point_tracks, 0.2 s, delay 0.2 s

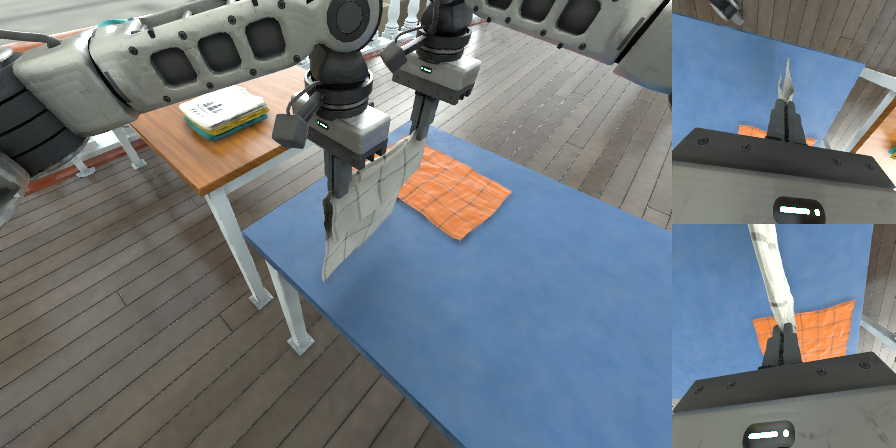R 143 -161 494, 0 64 77, -71 -54 45, 3. L 3 -53 405, 0 64 77, -71 -54 45, 2. Base. Head -3 50. Camera 1335, 0 -64 -77
0: (437.2, 53.3, 0.402)
1: (423.7, 132.3, 0.489)
2: (412.6, 127.1, 0.500)
10: (337.5, 103.9, 0.312)
11: (331.4, 181.7, 0.410)
12: (342.7, 189.4, 0.400)
base: (0.000, 0.000, 0.000)
head: (-0.052, 0.873)

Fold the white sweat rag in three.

0: (437.2, 53.2, 0.402)
1: (424.5, 132.5, 0.488)
2: (411.9, 126.6, 0.500)
10: (337.5, 103.9, 0.312)
11: (331.8, 182.2, 0.409)
12: (342.0, 189.1, 0.400)
head: (-0.053, 0.874)
